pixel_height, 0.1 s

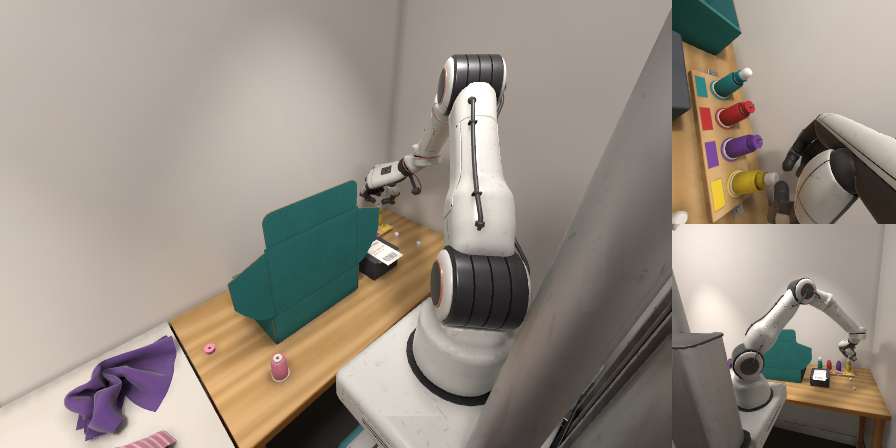R 159 559 1045, 4 91 42, -97 -5 22, 7, tips 25 46 155, 25 87 157, 9 61 105, -14 57 94, -30 56 84. Base. Camera 675, -1 53 85, 100 1 0

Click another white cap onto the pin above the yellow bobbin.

R378201116498500500499t500500500i500499500m500500500r500500500l500500500 B500500500
